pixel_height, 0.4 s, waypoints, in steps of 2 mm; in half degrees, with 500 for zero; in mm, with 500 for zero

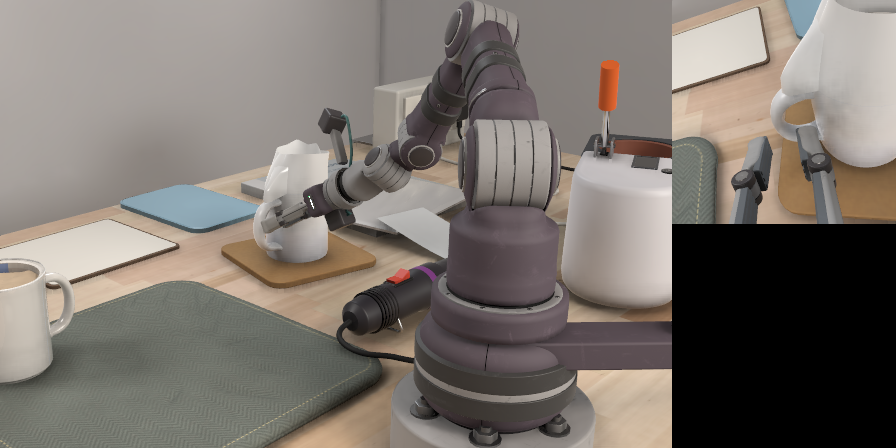R -63 360 1051, -63 51 58, 69 2 73, 20. Camera 1340, 0 33 94, 100 0 0

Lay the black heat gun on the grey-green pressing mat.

R301219493488537499544
